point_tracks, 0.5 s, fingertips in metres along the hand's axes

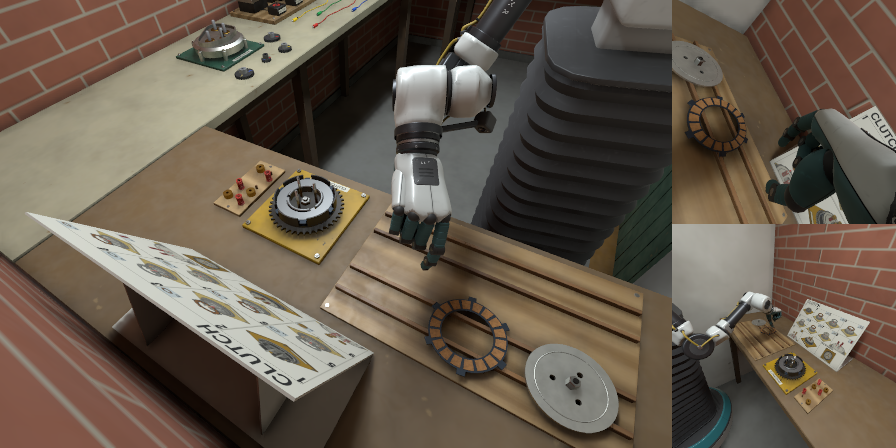R 121 36 519, -10 81 58, 8 59 -81, 23, tips 15 18 124, 21 78 125, 6 35 76, -9 33 67, -20 32 66. Base. Camera 558, -6 -64 -76
0: (437.3, 176.2, 0.449)
1: (412.0, 238.2, 0.536)
2: (419.7, 256.6, 0.502)
3 thumb: (0.015, 0.018, 0.124)
4 index: (0.021, 0.078, 0.125)
5 middle: (0.006, 0.035, 0.076)
6 ring: (-0.009, 0.033, 0.067)
7 little: (-0.020, 0.032, 0.066)
base: (0.000, 0.000, 0.000)

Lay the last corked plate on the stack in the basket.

0: (478.8, 235.7, 0.419)
1: (447.2, 281.4, 0.517)
2: (465.8, 304.1, 0.489)
4 index: (0.021, 0.077, 0.125)
6 ring: (-0.009, 0.033, 0.068)
7 little: (-0.018, 0.033, 0.066)
